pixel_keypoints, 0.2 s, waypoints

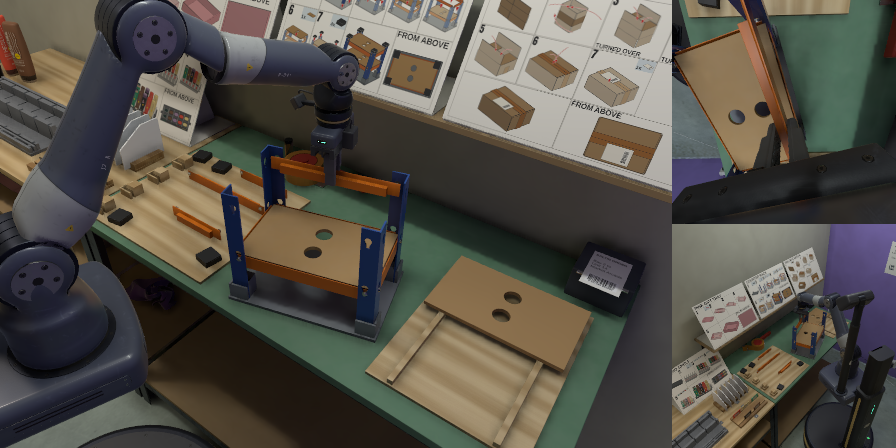R -7 -94 1066, -2 79 61, 35 -57 74, 12. Base. Camera 817, 2 -79 -62

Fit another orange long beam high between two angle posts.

R497344505495429509498422500 B500500500
